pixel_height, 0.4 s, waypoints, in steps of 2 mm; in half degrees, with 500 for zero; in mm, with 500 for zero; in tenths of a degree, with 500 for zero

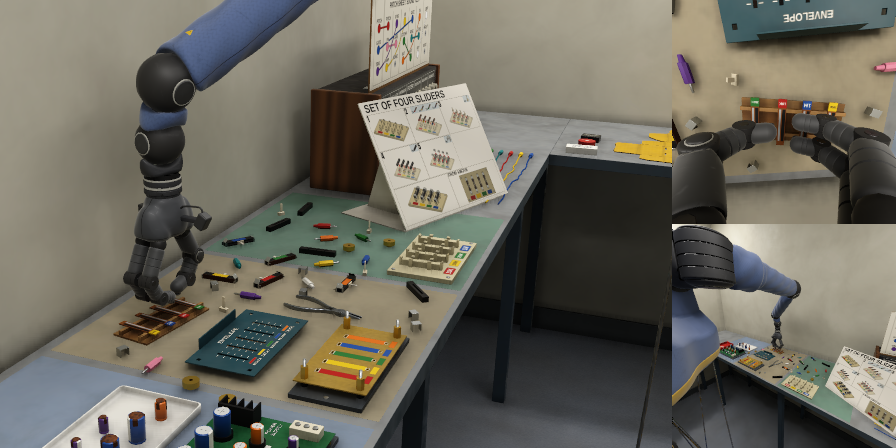R -264 570 1302, 2 100 -1, -49 0 -87, 16, tips 0 -20 159, 15 18 160, -15 18 160. Base. Camera 1465, 1 32 95, 100 -2 0

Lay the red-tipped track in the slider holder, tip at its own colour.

R166298444500500501499t500500500i500500500m500500500 B500500500
